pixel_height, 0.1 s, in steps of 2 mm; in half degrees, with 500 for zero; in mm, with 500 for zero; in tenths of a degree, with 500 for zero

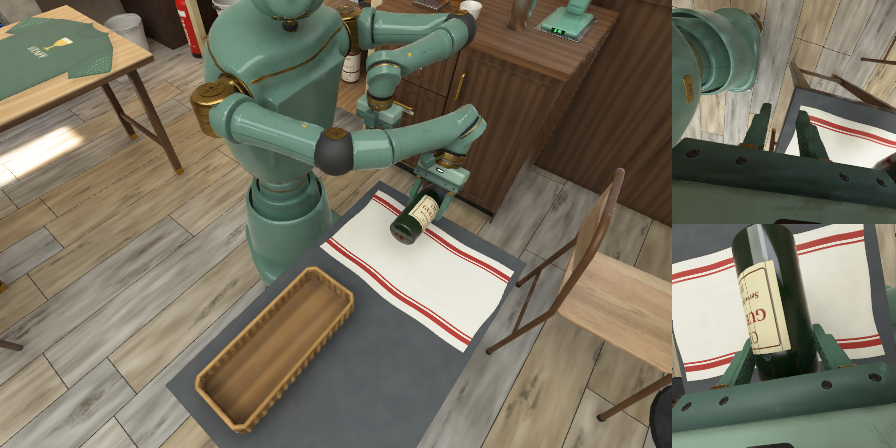R 213 690 572, -28 90 -34, -78 0 63, 67. L 106 669 793, 0 100 0, 79 0 -61, 32. Base. Camera 1605, 0 80 60, 100 1 0

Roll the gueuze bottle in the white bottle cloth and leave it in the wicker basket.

R424206459500500500490 L375140468 B518484494
